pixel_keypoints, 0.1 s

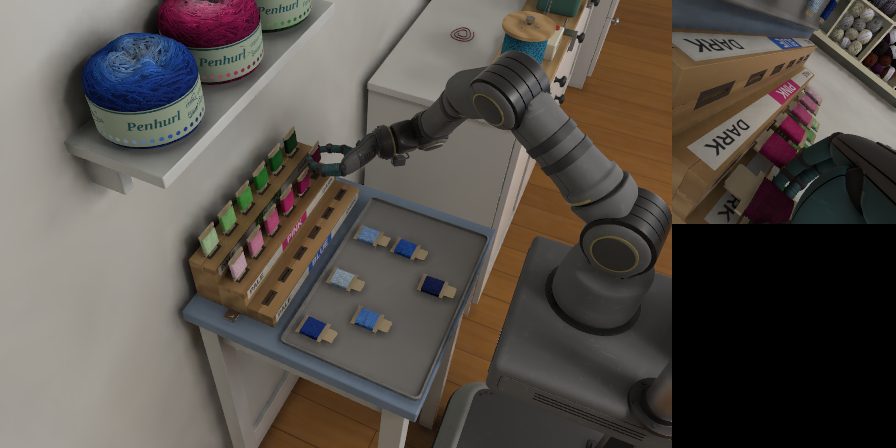R -35 -129 1216, -90 -17 40, -40 67 -62, 30, tips 13 18 104, 18 60 105, 4 61 105. Base. Camera 922, 0 -68 -74

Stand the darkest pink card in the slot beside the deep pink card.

R538413502485392499477409506t501510498i500492498m500496499 B500500500
